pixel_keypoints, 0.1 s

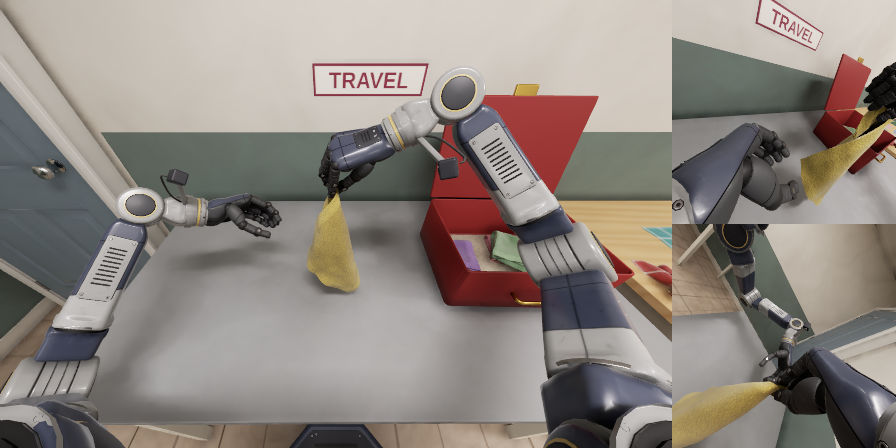R -2 -68 440, -34 48 81, -92 1 -39, 0, tips 16 44 124, 23 54 127, 2 47 124, -13 47 122, -28 49 109. L -155 4 530, 80 55 22, -25 65 -72, 35, tips 15 -22 124, 21 -72 125, 4 -73 125, -12 -73 122, -27 -75 109. Base. Head 0 42. Camera 1407, 0 -74 -67

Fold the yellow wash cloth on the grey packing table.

R526374502503446497494446494t503535481i496476489m502493496r500500500l500500500 L391456518429513507441488515t500500500i500500500m500501499r500500500l500500500 B500500500
